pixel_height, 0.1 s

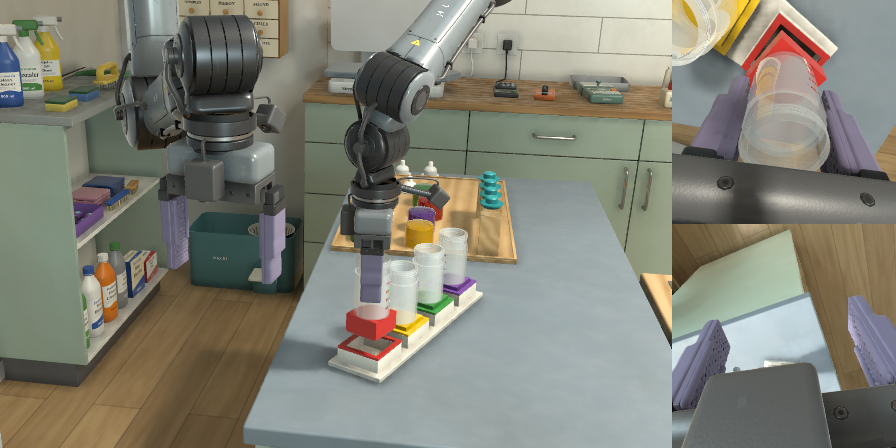R -108 324 764, 0 100 0, -95 0 32, 94. L 61 479 1053, 0 100 0, -10 0 -100, 51. Base. Camera 605, 1 35 94, 100 -2 0

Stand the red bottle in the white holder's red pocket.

R223259282 L370296108500495500491 B500500500
